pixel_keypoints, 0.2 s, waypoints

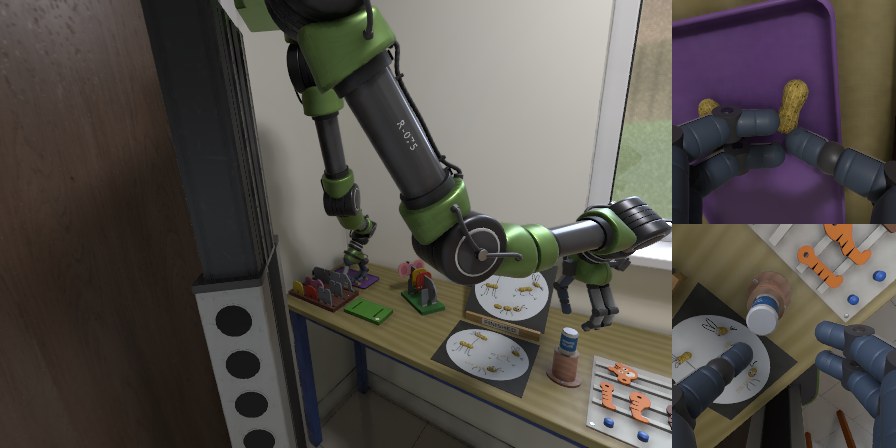R 524 197 658, 9 96 27, 11 26 -96, 43, tips 0 -31 146, 12 30 147, -12 30 147. L 83 243 1291, 10 96 28, -84 23 -49, 1, tips 0 10 130, 12 -11 131, -12 -6 129. Base. Camera 1381, -9 -96 -27

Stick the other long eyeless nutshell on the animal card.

R747558499727622504755649494t500500500i500500500m500500500 L516541497517581500520580495t500497498i500505498m500501500 B500500500
